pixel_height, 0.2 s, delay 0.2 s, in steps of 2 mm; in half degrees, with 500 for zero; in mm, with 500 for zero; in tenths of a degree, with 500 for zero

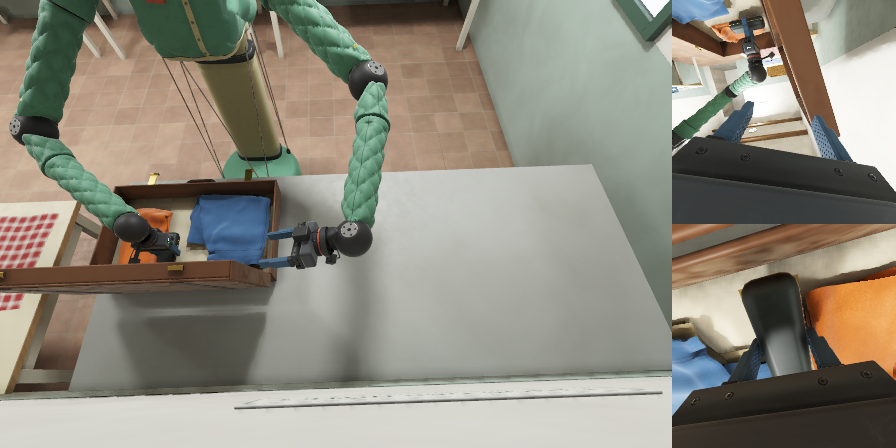R -616 1028 390, 0 100 0, -100 0 -3, 60. L -176 706 275, -97 24 -3, -6 -38 -92, 81. Base. Camera 1894, -2 90 43, 100 2 0

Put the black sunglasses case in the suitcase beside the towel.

R168253428500500500490 L266254596518498508500 B500500500
